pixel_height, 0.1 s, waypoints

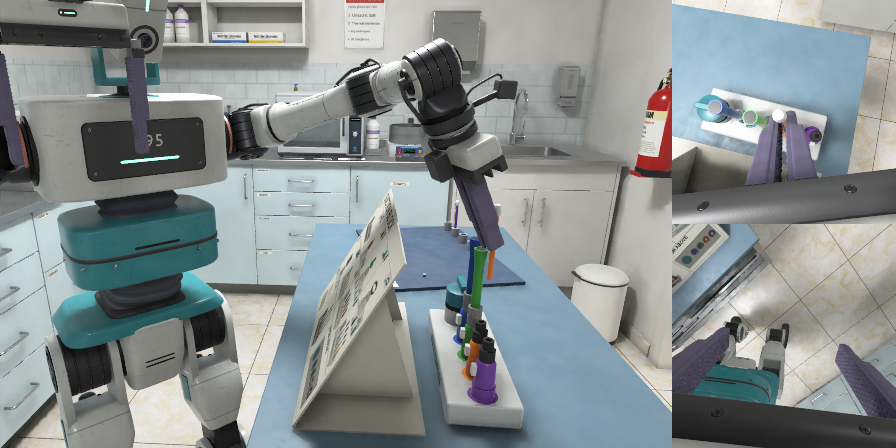R -310 90 593, 0 100 0, -78 0 -62, 128. L 226 228 663, 42 90 13, 29 0 -96, 6. Base. Camera 495, 0 30 95, 100 -1 0

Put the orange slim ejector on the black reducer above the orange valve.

R082147405 L487247256500499501494 B500500500
